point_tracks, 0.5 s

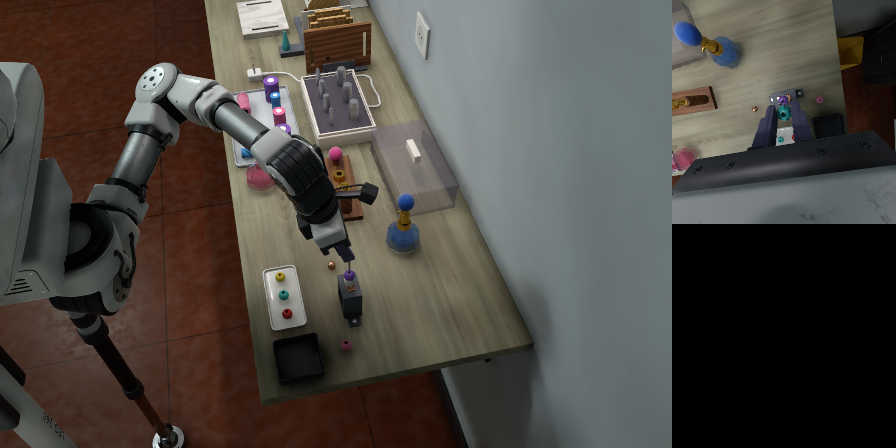R 16 43 1057, 34 56 76, 20 74 -64, 20. Camera 1020, -3 -65 -76
0: (319.9, 207.8, 0.967)
1: (342.1, 239.1, 1.070)
2: (346.9, 256.7, 1.045)

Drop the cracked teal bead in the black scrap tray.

0: (290.5, 234.9, 0.938)
1: (319.6, 272.1, 1.031)
2: (316.2, 288.1, 1.010)
